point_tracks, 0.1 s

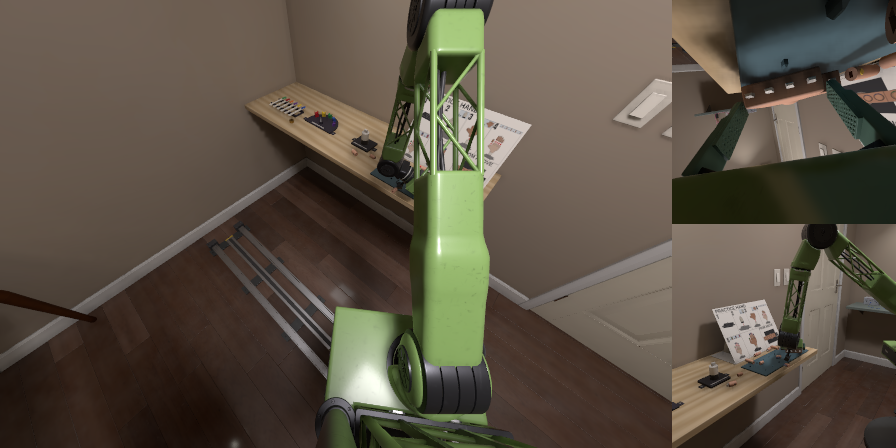R 409 -118 918, 83 50 26, 27 -76 60, 104. Base. Camera 725, 0 -58 -82
0: (413.1, 178.2, 0.887)
1: (434.7, 205.0, 0.881)
2: (434.8, 184.4, 0.955)
base: (0.000, 0.000, 0.000)

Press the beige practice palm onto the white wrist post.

0: (414.0, 179.9, 0.892)
1: (435.5, 206.5, 0.886)
2: (435.5, 186.0, 0.960)
